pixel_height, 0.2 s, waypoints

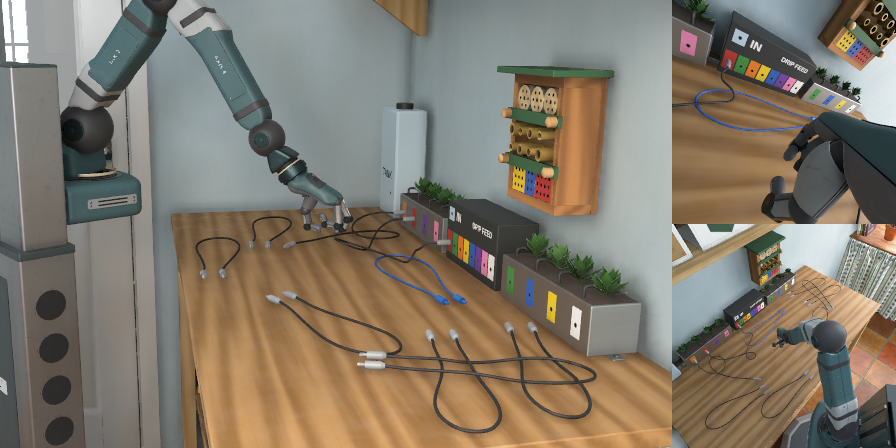R -12 394 1625, 7 99 12, 92 -2 -38, 14, tips 17 27 107, 17 67 108, 6 43 75. Base. Camera 479, 0 22 97, 100 -2 0

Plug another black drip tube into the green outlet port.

R316240085478485501500t500500500i499500500m500500500 B500500500
